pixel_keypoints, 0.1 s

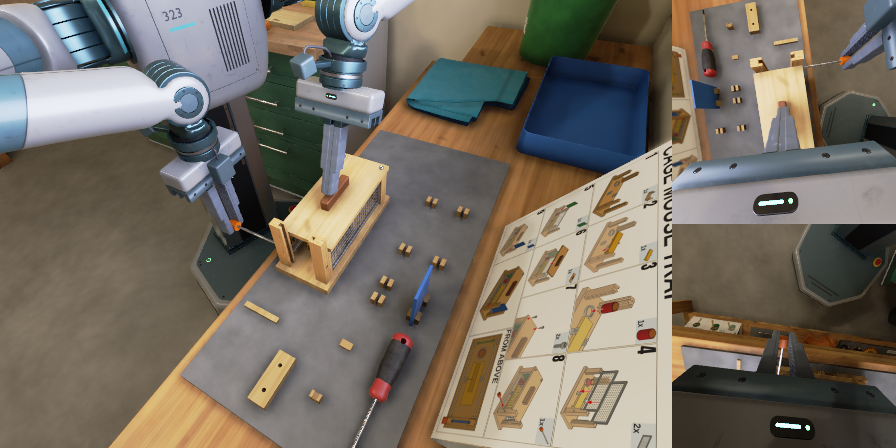R -196 -4 670, 7 66 75, 50 -67 55, 17. L -11 -65 615, -10 85 51, -86 -33 38, 0. Base. Camera 1362, -7 -66 -75

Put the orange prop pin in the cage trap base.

R387430482402510492409498478 L501345512489445512499450512 B500500500
